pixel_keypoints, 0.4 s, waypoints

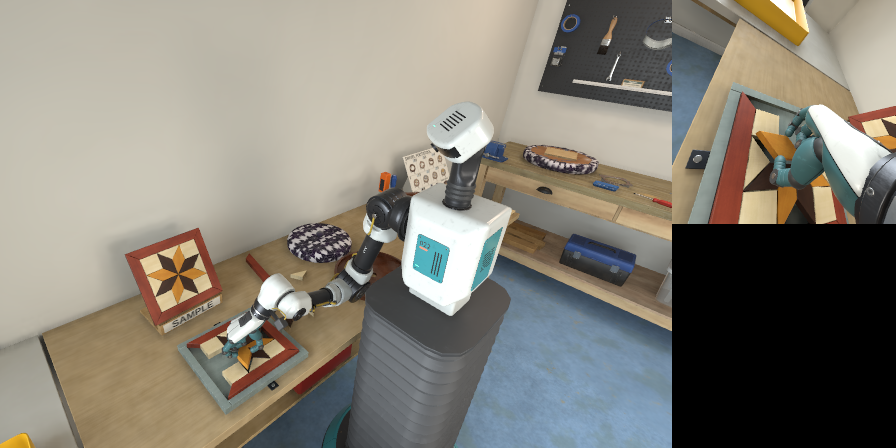R -262 372 1020, -7 87 48, -91 14 -38, 21, tips 17 21 107, 17 70 108, 7 45 63, -10 43 56, -22 42 51. Base. Camera 884, 7 -87 -48

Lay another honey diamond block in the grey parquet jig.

R406651508413696504403700510t500506498i501492497m500500500r500500500l500500500 B500500500
